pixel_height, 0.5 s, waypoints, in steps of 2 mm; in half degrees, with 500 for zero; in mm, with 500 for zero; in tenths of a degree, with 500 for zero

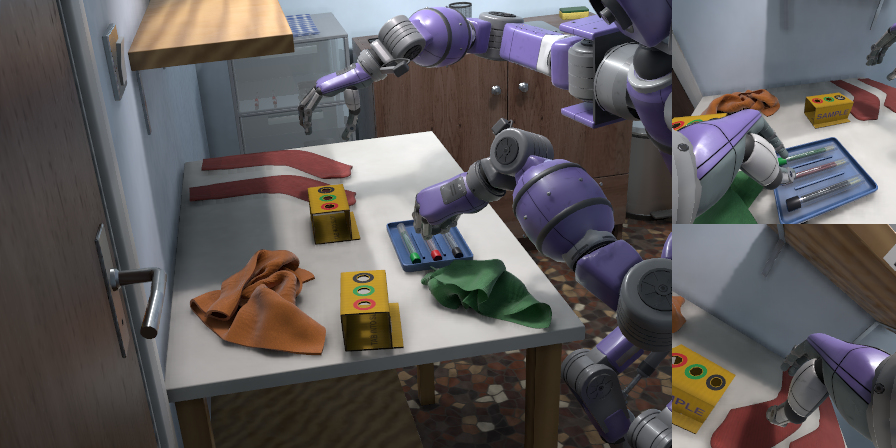R -59 502 1489, -28 96 -1, -96 -28 -4, 57, tips 15 11 124, 21 83 125, 4 83 125, -12 83 122. L 115 585 1197, -6 85 53, 99 0 12, 8, tips 15 -31 124, 15 -63 125, 6 -44 75, -10 -40 66. Base. Camera 1432, -4 43 90, 100 8 0

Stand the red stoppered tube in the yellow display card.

R327129465500500500501t500500500i500500500m500500500r500500500 L436253398500500500499t500500501i500499500m500500500r500500501 B500500500
